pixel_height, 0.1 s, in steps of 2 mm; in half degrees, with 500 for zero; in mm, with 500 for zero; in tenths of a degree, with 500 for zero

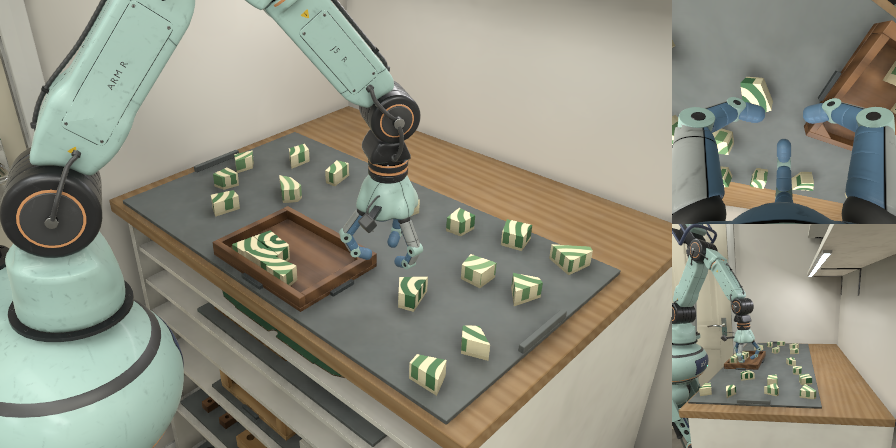R 65 629 924, 0 100 1, -61 -1 79, 46, tips 0 -31 133, 27 16 132, -27 16 133. Base. Camera 1592, -1 52 85, 100 3 0

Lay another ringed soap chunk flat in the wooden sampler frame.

R407262479499490499501t500500500i500500500m500501500 B500500500
